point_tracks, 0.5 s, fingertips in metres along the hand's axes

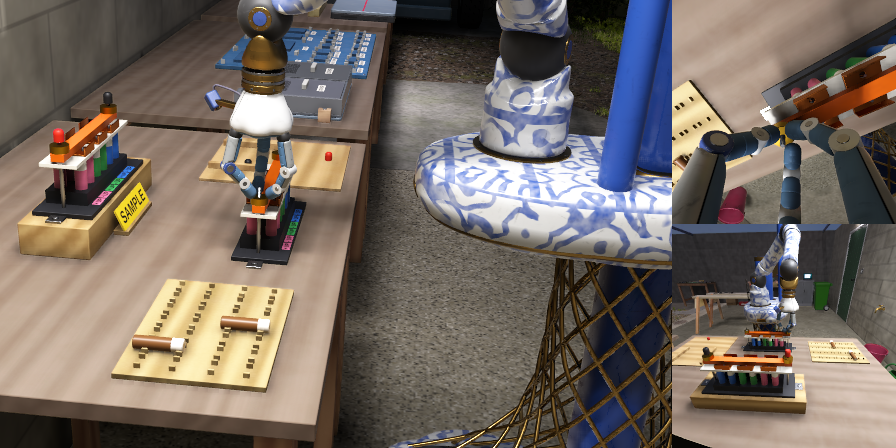R -110 -50 1262, -7 91 40, 89 -13 43, 13, tips 0 -13 144, 14 2 144, -7 15 145. Base. Camera 557, 5 -92 -39
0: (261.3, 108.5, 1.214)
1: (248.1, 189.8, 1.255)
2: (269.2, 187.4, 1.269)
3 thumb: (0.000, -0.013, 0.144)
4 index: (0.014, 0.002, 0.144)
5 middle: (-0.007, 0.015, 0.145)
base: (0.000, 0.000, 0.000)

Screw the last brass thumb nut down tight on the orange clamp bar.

0: (261.0, 110.2, 1.214)
1: (251.5, 189.8, 1.262)
2: (265.3, 190.6, 1.262)
3 thumb: (0.000, -0.007, 0.141)
4 index: (-0.001, -0.001, 0.138)
5 middle: (0.002, -0.001, 0.137)
